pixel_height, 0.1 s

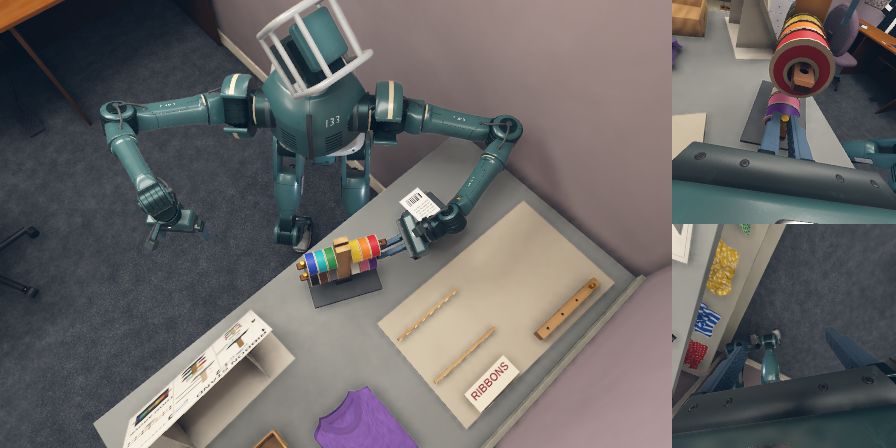R -423 1112 471, 0 100 0, -100 0 7, 110. L 109 1152 435, -85 46 -26, -29 0 96, 11. Base. Camera 1274, -1 91 41, 100 1 0

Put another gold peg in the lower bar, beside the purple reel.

R184234162 L380251117500500500498
